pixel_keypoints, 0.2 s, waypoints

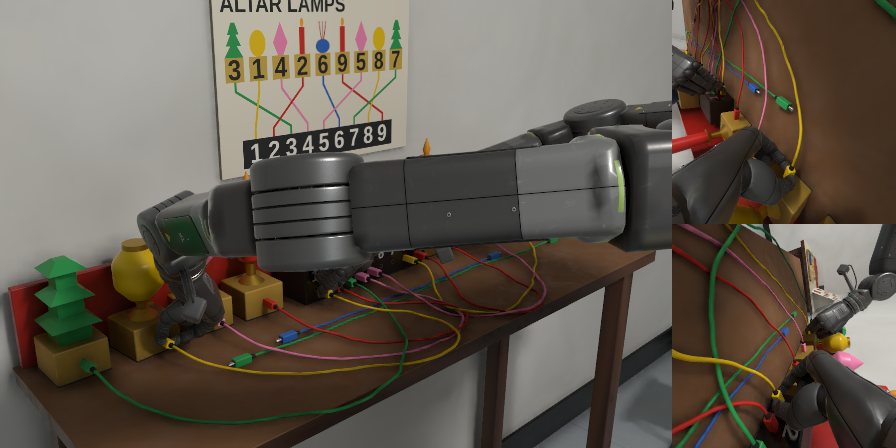R -15 108 1121, -46 63 62, -66 23 -72, 1, tips 16 35 124, 16 57 126, 7 45 62, -10 43 56, -22 42 51. L -236 162 952, -63 64 44, -70 -23 -67, 0, tips 16 -36 124, 16 -58 125, 6 -45 63, -10 -43 56, -22 -42 51. Base. Camera 469, -1 -95 -30

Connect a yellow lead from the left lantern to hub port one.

R523529503492592501486596505t501515495i502484494m500500500r500500500l501498502 L378593503325667501340669505t500482493i503518493m500500500r500500501l501501500 B500500500
